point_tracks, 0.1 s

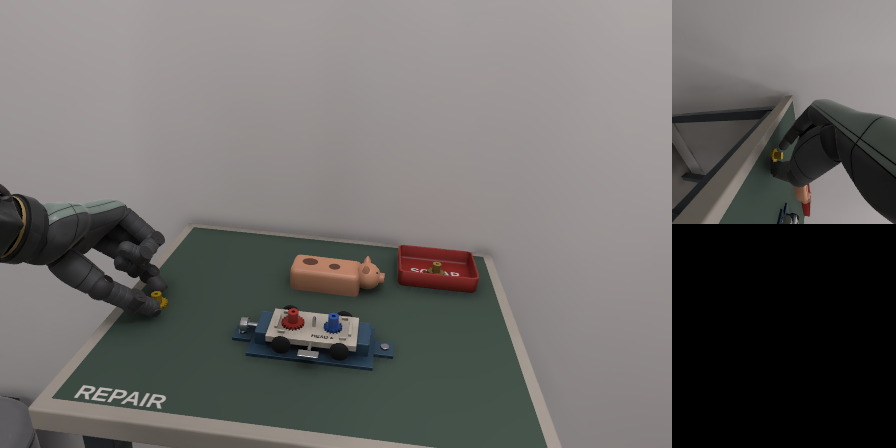R -227 84 609, 61 64 46, -11 -51 85, 12, tips 19 34 149, 21 78 151, 8 53 90, -14 49 79. Camera 1173, 6 -90 -43
0: (65.6, 229.4, 0.553)
1: (147.3, 300.0, 0.595)
2: (152.8, 283.4, 0.623)
3: (0.019, 0.034, 0.149)
4: (0.021, 0.078, 0.151)
5: (0.008, 0.053, 0.090)
6: (-0.014, 0.049, 0.079)

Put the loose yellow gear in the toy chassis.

0: (65.6, 228.8, 0.553)
1: (147.4, 299.3, 0.595)
2: (152.6, 283.2, 0.622)
3: (0.019, 0.036, 0.149)
4: (0.021, 0.076, 0.151)
